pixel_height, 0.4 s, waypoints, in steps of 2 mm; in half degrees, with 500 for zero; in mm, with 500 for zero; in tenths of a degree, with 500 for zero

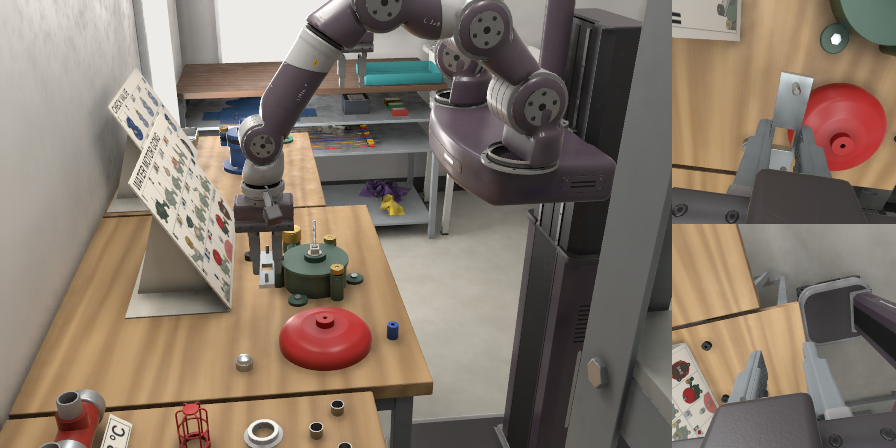R 35 382 1578, 0 100 1, 100 0 8, 35. L -120 554 1004, 0 100 0, 100 0 8, 25. Base. Camera 1545, 0 43 90, 100 1 0

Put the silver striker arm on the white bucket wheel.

R350081582500500500500 L273243509500500500476 B500500500
